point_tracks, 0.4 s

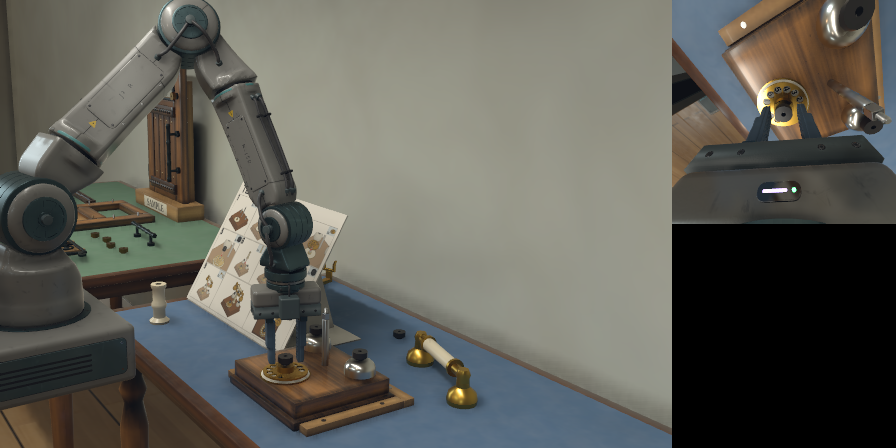R -84 219 1366, -1 97 23, 97 -4 22, 37. Base. Camera 606, 2 -97 -23
0: (284.6, 285.3, 1.339)
1: (268.0, 355.0, 1.359)
2: (301.5, 352.4, 1.372)
base: (0.000, 0.000, 0.000)

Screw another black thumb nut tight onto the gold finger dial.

0: (284.8, 285.5, 1.338)
1: (277.3, 359.9, 1.340)
2: (292.3, 347.8, 1.391)
